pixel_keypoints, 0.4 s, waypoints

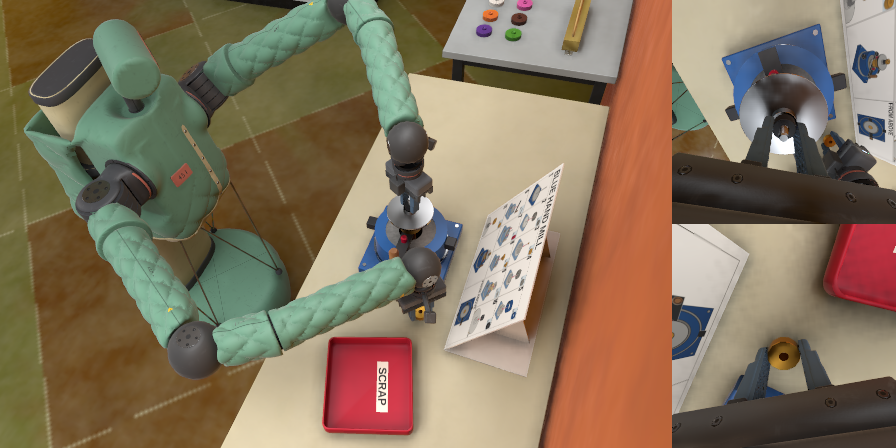R 207 216 1388, 12 59 80, -92 37 -14, 35. L 176 -49 1355, 13 58 80, 60 60 -53, 25. Base. Camera 1288, -12 -59 -80

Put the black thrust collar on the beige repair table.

R583596507596623507570640506 L572419500575472505570465495 B500500500
